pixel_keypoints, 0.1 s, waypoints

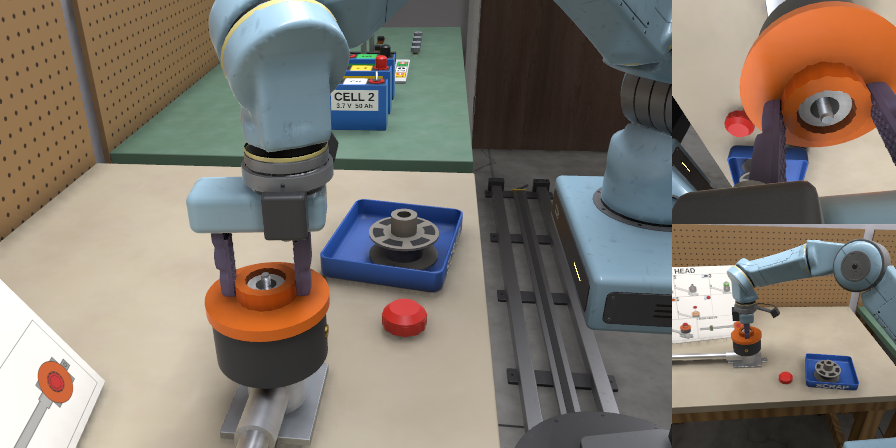R -33 46 543, 4 89 45, -100 2 5, 50. Camera 426, -3 -89 -46

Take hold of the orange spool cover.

R449382502495583502424585501
